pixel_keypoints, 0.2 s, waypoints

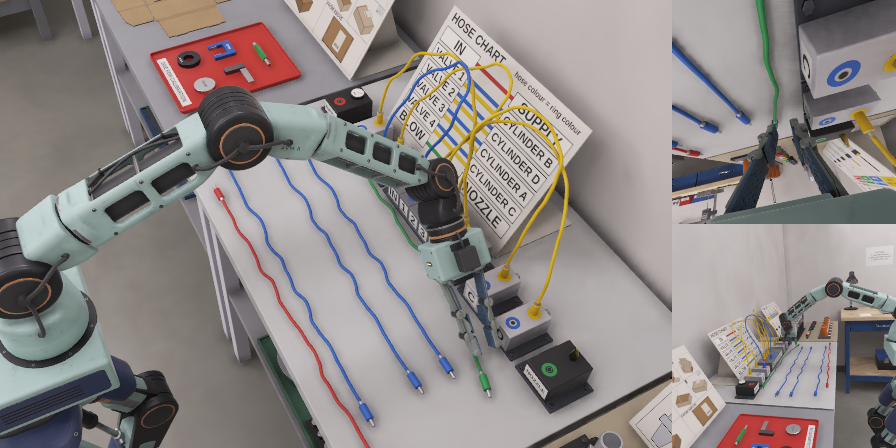R 243 192 1245, 32 94 13, 89 -34 29, 24. Base. Camera 1121, 0 -65 -76

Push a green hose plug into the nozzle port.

R630587495633696494657685491
